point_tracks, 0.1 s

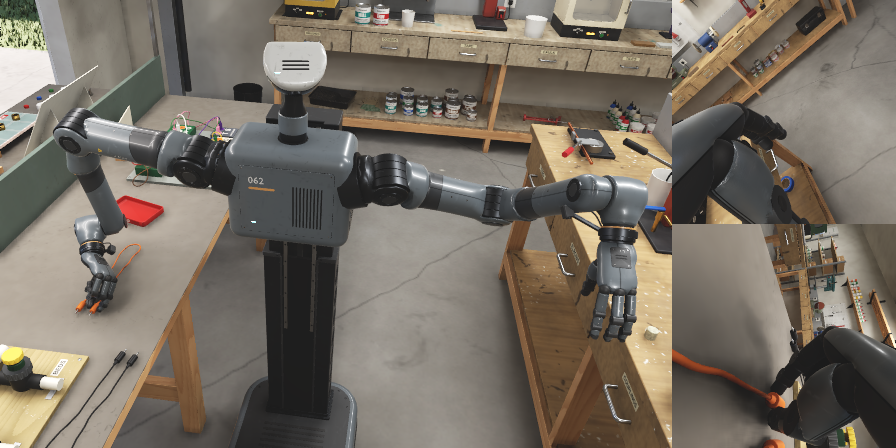R -650 217 1477, -26 95 -15, 84 15 -53, 3, tips 15 34 124, 25 61 125, 6 44 75, -13 40 66. L 490 165 1041, -5 83 56, 13 -55 82, 96, tips 17 13 122, 29 -106 123, 6 -107 125, -18 -107 121. Base. Camera 1057, 5 -83 -56
0: (108.2, 260.5, 1.495)
1: (91.1, 302.5, 1.483)
2: (96.2, 304.4, 1.471)
3: (0.015, 0.034, 0.124)
4: (0.025, 0.061, 0.125)
5: (0.006, 0.044, 0.075)
6: (-0.013, 0.040, 0.066)
10: (614.1, 260.0, 0.974)
11: (585.4, 289.8, 1.089)
12: (601.4, 331.7, 0.994)
13: (0.017, 0.013, 0.122)
14: (0.029, -0.106, 0.123)
15: (0.006, -0.107, 0.125)
16: (-0.018, -0.107, 0.121)
base: (0.000, 0.000, 0.000)

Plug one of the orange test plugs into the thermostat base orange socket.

0: (107.9, 262.8, 1.497)
1: (91.1, 304.8, 1.486)
2: (95.6, 306.5, 1.475)
3: (0.018, 0.046, 0.120)
4: (0.024, 0.048, 0.120)
5: (0.006, 0.044, 0.072)
6: (-0.013, 0.040, 0.063)
10: (613.0, 259.5, 0.972)
11: (584.5, 289.4, 1.088)
12: (600.3, 331.3, 0.992)
base: (0.000, 0.000, 0.001)
